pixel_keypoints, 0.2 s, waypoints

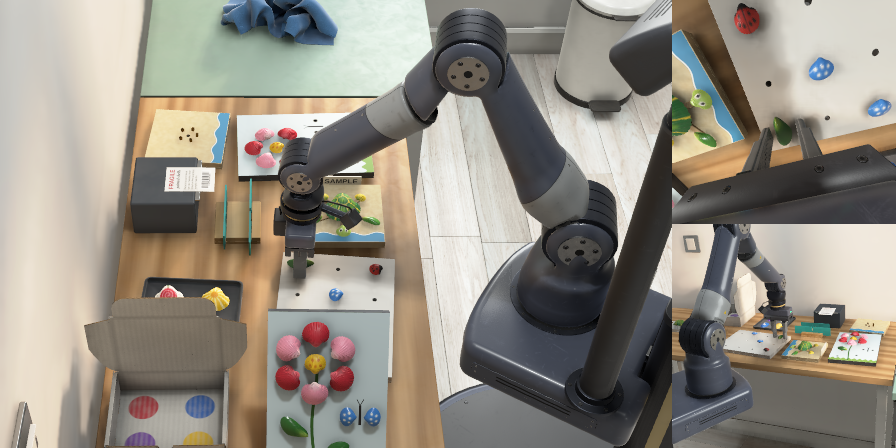R -60 64 1888, -4 69 73, -4 73 -69, 35. Camera 2230, 4 -70 -72

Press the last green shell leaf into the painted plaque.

R465481500465544496464566504
